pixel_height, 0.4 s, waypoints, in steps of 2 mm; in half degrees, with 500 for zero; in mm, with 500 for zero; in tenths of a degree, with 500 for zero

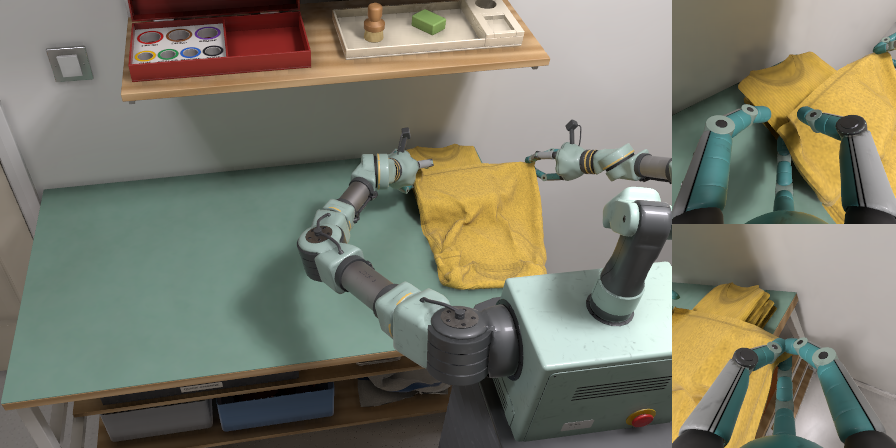R 520 1132 1389, -66 47 59, 69 69 22, 0, tips 0 -4 148, 5 4 148, -10 7 148. L 212 1115 1336, 49 53 69, 83 -51 -21, 36, tips 0 26 147, 23 -13 147, -23 -13 147. Base. Camera 1993, 1 70 71, 100 -1 0

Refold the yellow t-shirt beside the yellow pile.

R531160430500500500539t500529479i469481470m534479471 L420169438524527548501t500500500i500500500m500500500 B500500500
